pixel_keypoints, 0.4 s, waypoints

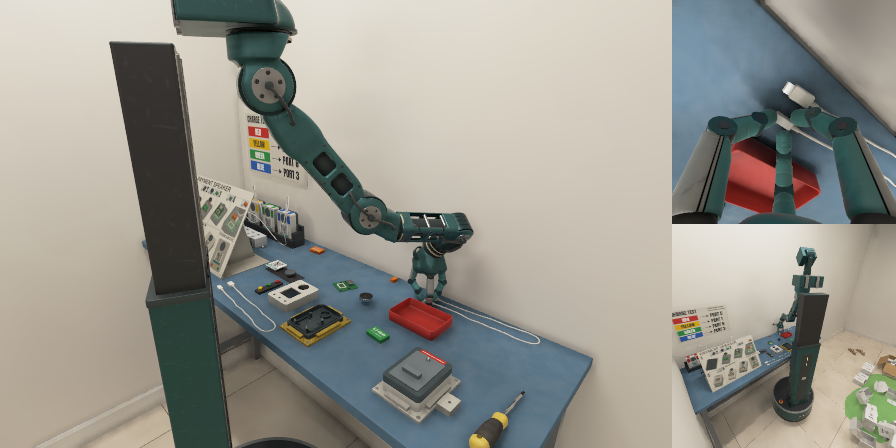R 264 213 1091, 5 93 36, 80 18 -58, 19, tips 0 -18 153, 15 9 152, -15 9 152. Base. Camera 1404, 0 -94 -33

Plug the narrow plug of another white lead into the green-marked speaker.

R592555502583608504597614499t500500500i500500500m499500500 B500500500
